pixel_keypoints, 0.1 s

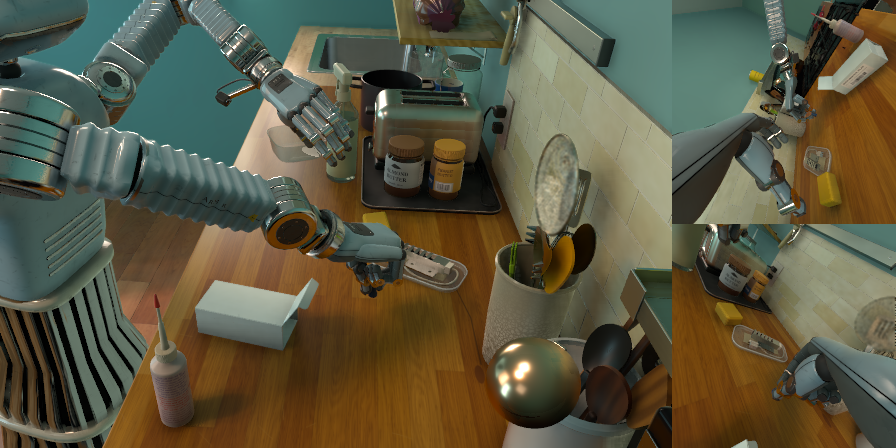R 59 93 872, -3 84 54, 85 -26 45, 0, tips 19 77 126, 17 99 127, 7 69 80, -9 63 65, -21 62 56. L -28 -139 1028, 49 69 53, -43 -34 84, 102, tips 16 -30 127, 25 -148 128, 6 -148 128, -11 -149 122, -28 -152 106. Camera 612, 3 -84 -54

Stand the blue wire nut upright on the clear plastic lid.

R547465553537563548546557549t498502499i500496499m500500497r499500500l501500500 L449306500470375502499398498t500500500i500499500m500500500r500500500
